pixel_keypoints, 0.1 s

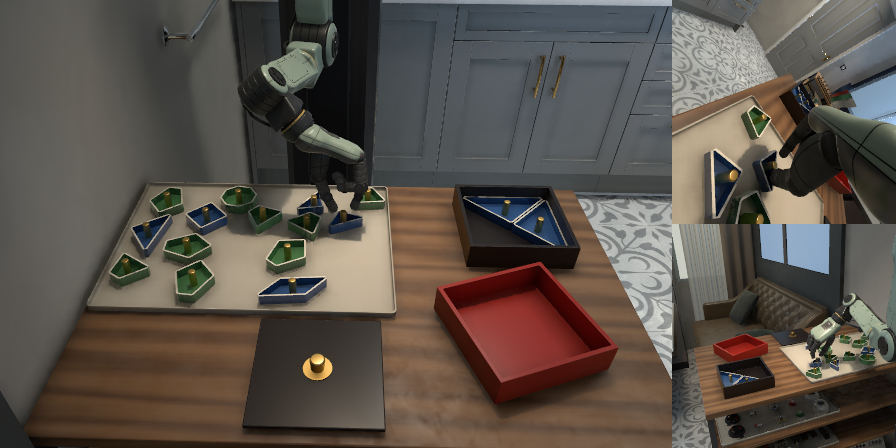R 14 -41 1099, 10 94 32, 99 -13 6, 11, tips 19 35 149, 21 77 150, 8 53 89, -13 48 80. Camera 707, 0 -79 -62

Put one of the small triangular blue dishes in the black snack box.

R500384507500475507512473507t500502500i500497500m500500500r500500500
